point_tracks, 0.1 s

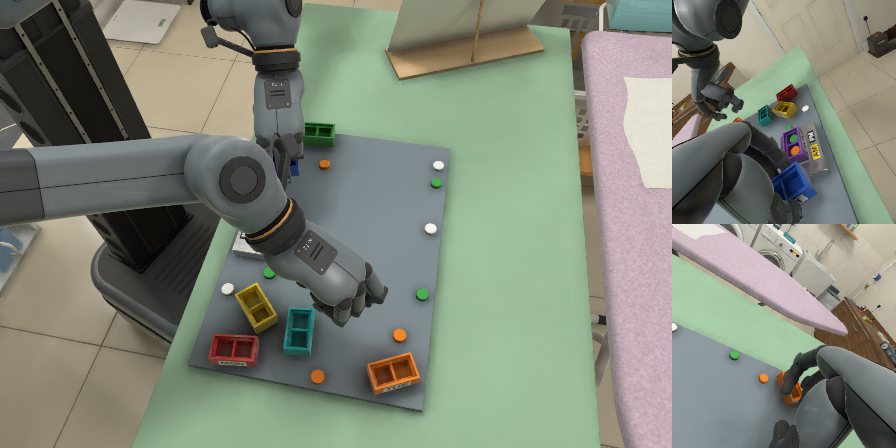R 1 90 636, 2 56 83, 87 40 -28, 15, tips 17 25 108, 26 68 109, 6 44 75, -13 40 66. L -89 -94 777, 2 55 83, -10 -83 55, 27, tips 16 -25 123, 25 -69 125, 6 -69 125, -14 -42 56. Base. Camera 674, -2 -55 -83
0: (334.4, 245.3, 0.536)
1: (323.9, 290.0, 0.641)
2: (348.6, 302.4, 0.631)
3: (0.017, 0.025, 0.108)
4: (0.026, 0.068, 0.109)
5: (0.006, 0.044, 0.075)
6: (-0.013, 0.040, 0.066)
10: (265.8, 100.6, 0.678)
11: (275.4, 148.8, 0.791)
12: (276.5, 172.9, 0.764)
13: (0.016, -0.025, 0.123)
14: (0.025, -0.069, 0.125)
15: (0.006, -0.069, 0.125)
16: (-0.014, -0.042, 0.056)
base: (0.000, 0.000, 0.000)

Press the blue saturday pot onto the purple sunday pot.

0: (365.6, 279.2, 0.517)
1: (349.9, 320.1, 0.621)
2: (375.9, 333.3, 0.611)
3: (0.017, 0.024, 0.108)
10: (261.9, 102.9, 0.667)
11: (270.3, 155.7, 0.776)
12: (276.7, 171.5, 0.759)
13: (0.021, -0.062, 0.108)
14: (0.024, -0.049, 0.118)
15: (0.006, -0.050, 0.117)
16: (-0.013, -0.042, 0.056)
